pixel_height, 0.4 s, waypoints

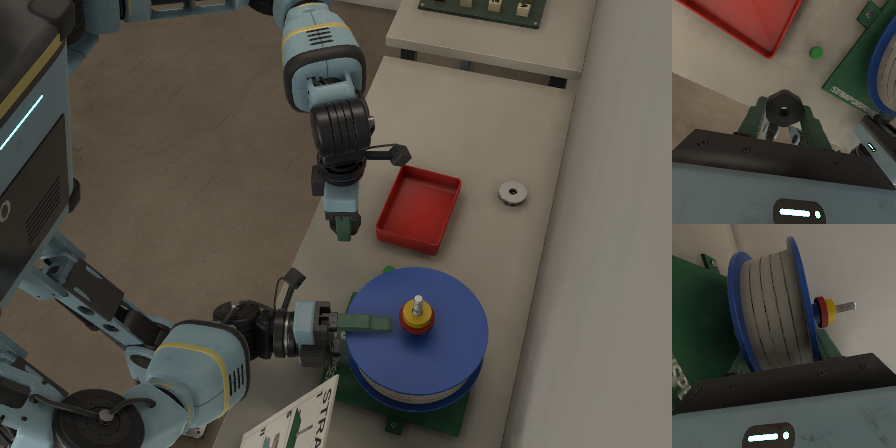R 17 931 475, 100 0 -7, 0 -100 0, 62. L -35 917 672, -1 100 0, -5 0 -100, 47. Base. Camera 1020, -4 81 59, 100 5 0

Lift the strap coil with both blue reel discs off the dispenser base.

R382336089499500500460 L345244030500501499490 B500500500
